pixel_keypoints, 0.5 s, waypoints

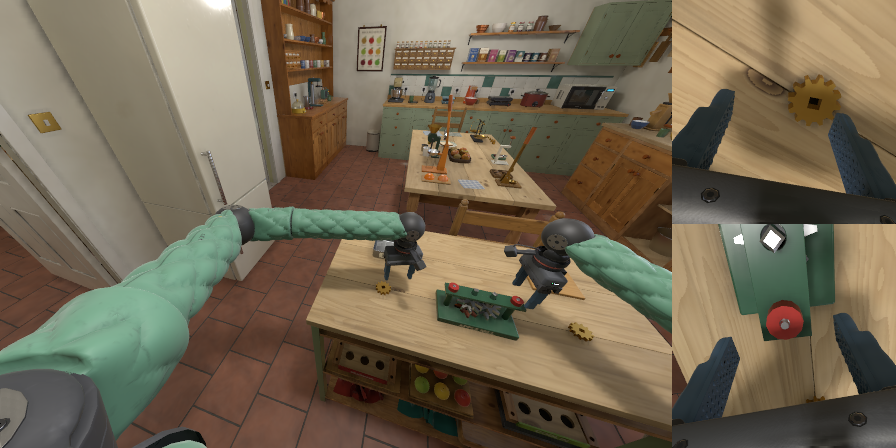R 543 200 660, 0 81 59, 20 -57 79, 70. L 215 178 789, 0 81 58, -100 4 -4, 70. Base. Camera 1500, 0 -81 -58

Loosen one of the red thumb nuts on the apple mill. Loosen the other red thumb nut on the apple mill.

R708557500 L626533377599567418629585357 B500500500
